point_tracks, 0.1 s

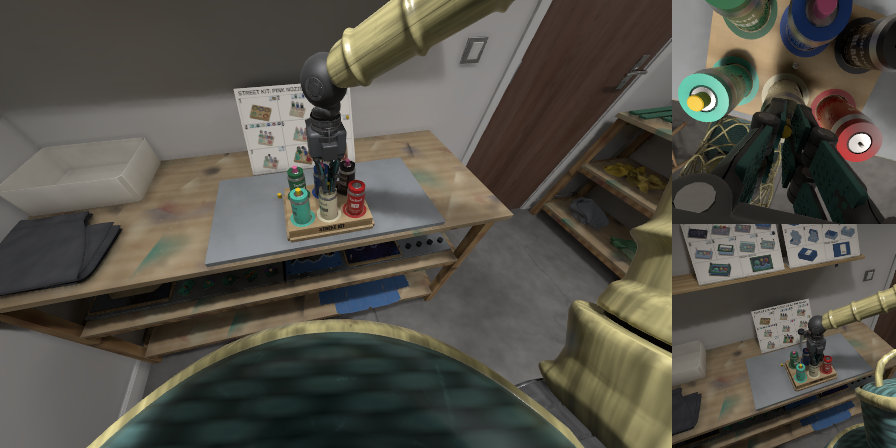R -22 -111 587, 0 64 77, 98 -17 14, 9. Camera 1379, 0 -65 -76
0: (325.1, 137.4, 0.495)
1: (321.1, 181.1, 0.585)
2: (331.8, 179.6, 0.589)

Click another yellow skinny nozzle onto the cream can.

0: (325.5, 141.2, 0.502)
1: (323.0, 183.6, 0.592)
2: (330.4, 182.5, 0.595)
